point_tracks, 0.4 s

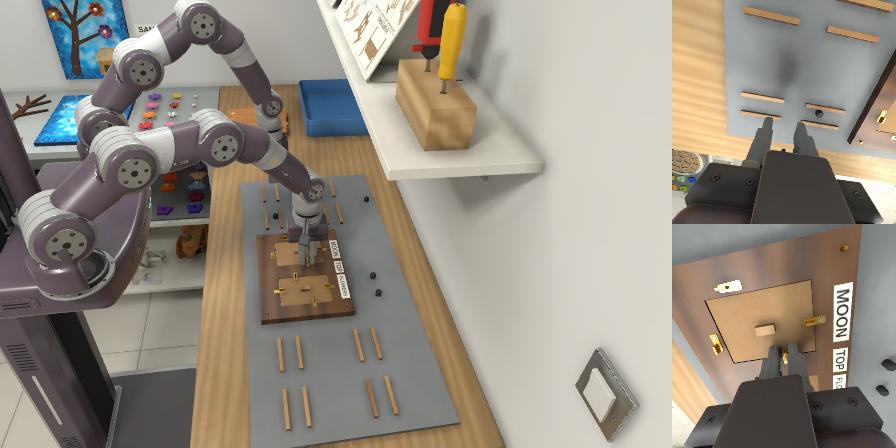R -73 86 1283, -4 79 62, 99 -7 15, 14. L -181 -141 1450, -2 78 63, 17 62 -77, 32. Base. Camera 1709, 3 -78 -62
0: (306.3, 219.8, 1.208)
1: (299.3, 257.6, 1.280)
2: (312.8, 256.5, 1.285)
10: (269.7, 136.8, 1.375)
11: (272.7, 178.9, 1.430)
12: (271.4, 169.0, 1.470)
base: (0.000, 0.000, 0.000)

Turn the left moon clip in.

0: (306.0, 218.5, 1.208)
1: (299.0, 256.0, 1.280)
2: (312.7, 255.2, 1.285)
10: (269.7, 136.8, 1.375)
11: (272.7, 178.8, 1.430)
12: (271.5, 168.9, 1.470)
